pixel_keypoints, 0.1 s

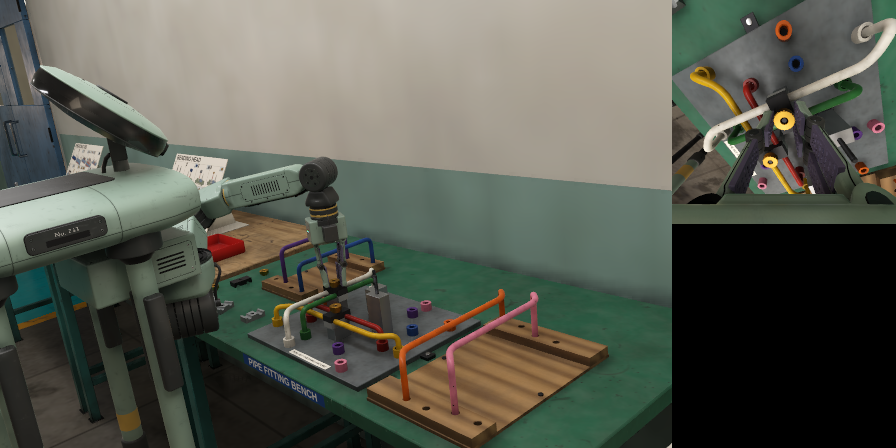R -6 124 1582, 13 96 26, 96 -19 20, 25. Base. Camera 652, -13 -95 -27

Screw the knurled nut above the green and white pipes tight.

R489505500492578505501578495
